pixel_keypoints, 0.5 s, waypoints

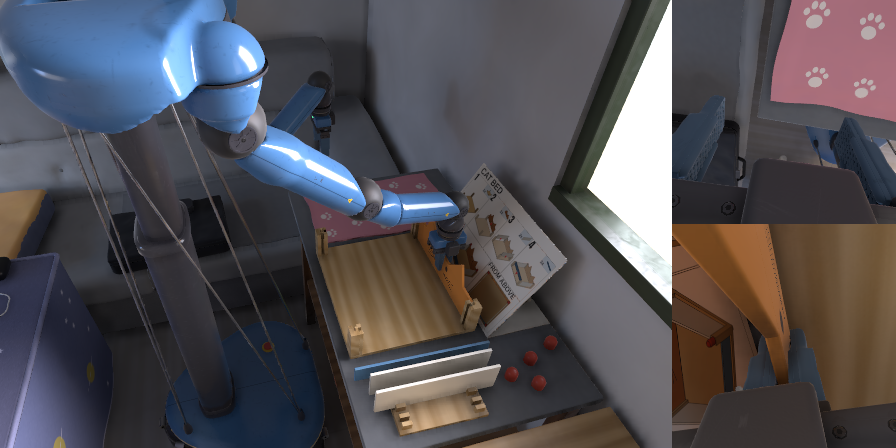R 311 117 1388, 1 75 67, -97 17 -18, 12. L -50 -273 1624, 0 74 67, 26 65 -72, 94. Base. Camera 1082, 0 -75 -67

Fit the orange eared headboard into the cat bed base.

R610514500611556501597560499 L484333500 B500500500
